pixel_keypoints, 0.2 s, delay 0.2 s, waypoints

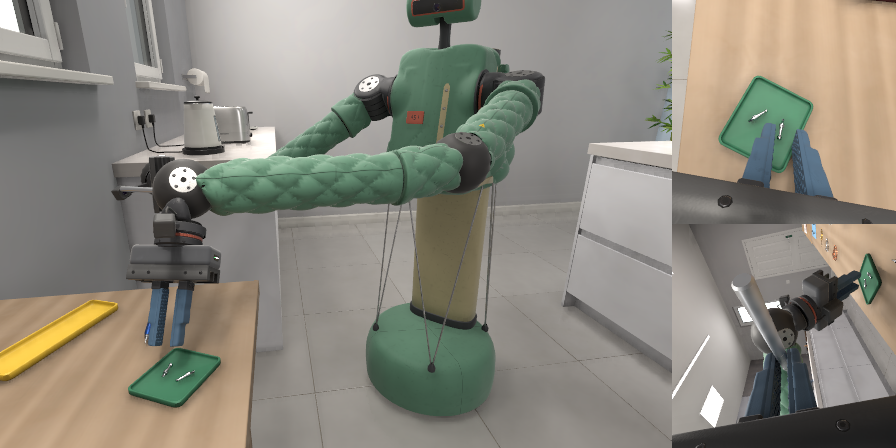R -311 -62 701, 44 21 -87, -1 97 23, 8. L -225 150 508, -2 97 -26, -100 0 6, 18. Camera 348, -1 -95 -31

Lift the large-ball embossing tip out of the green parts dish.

R328437498331440499331456496 L343534498318666500345667500
